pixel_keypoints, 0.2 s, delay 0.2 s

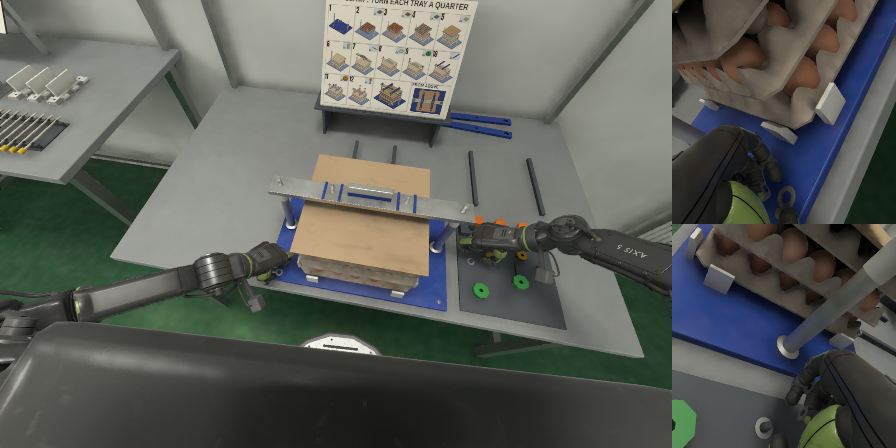R 376 88 719, -1 51 86, -87 -43 25, 16, tips 17 25 106, 17 69 108, 7 44 74, -10 40 66, -21 39 60. L -155 131 720, 2 48 88, -69 64 -34, 15, tips 18 -26 106, 17 -69 107, 6 -43 75, -10 -40 66, -21 -39 60. Base. Camera 1413, 0 -51 -86

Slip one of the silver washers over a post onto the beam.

R659515500640550502630543499t501500500i500500500m500500500r500500500l500500500 L432546506439576507447566503t500496501i501505500m500500500l500500499 B500500500
